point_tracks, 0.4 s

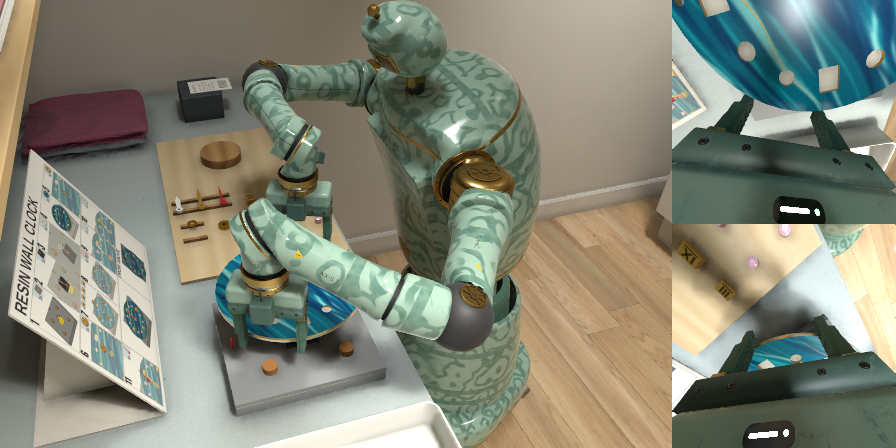R -62 29 1168, 2 79 61, 99 6 -11, 81. L -98 180 964, 1 81 58, 99 8 -12, 80. Base. Camera 820, 1 -80 -60
0: (298.0, 185.5, 1.095)
1: (275.0, 236.8, 1.174)
2: (328.3, 240.4, 1.163)
10: (265.8, 280.7, 0.894)
11: (303.4, 343.0, 0.958)
12: (239.9, 336.5, 0.970)
base: (0.000, 0.000, 0.000)

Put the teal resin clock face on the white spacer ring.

0: (298.3, 185.7, 1.092)
1: (274.7, 238.1, 1.168)
2: (328.0, 241.4, 1.159)
10: (265.2, 278.0, 0.898)
11: (302.9, 338.8, 0.964)
12: (239.9, 333.1, 0.975)
base: (0.000, 0.017, 0.000)
